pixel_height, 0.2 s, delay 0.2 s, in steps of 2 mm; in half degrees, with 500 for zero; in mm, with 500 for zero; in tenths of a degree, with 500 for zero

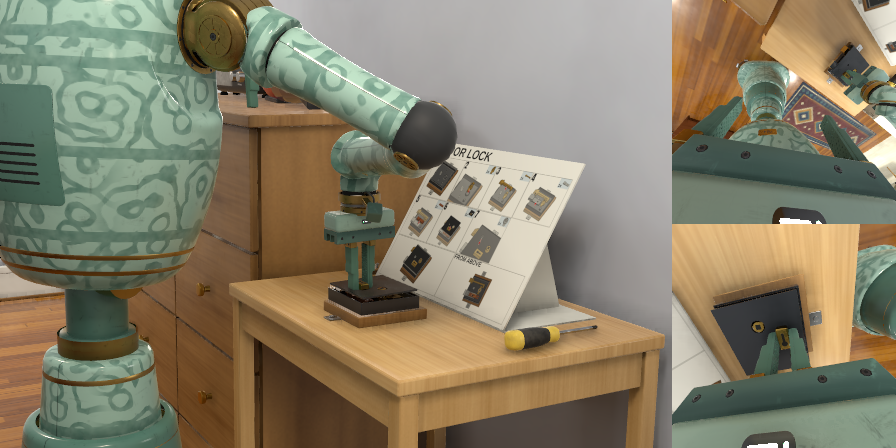R 44 377 1566, 2 100 2, -88 3 -47, 16. L -194 94 1746, 8 98 -18, 76 -18 -63, 110. Base. Camera 1237, 0 18 98, 100 -1 0

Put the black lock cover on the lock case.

R359284427500500500484 L228105571 B500500500
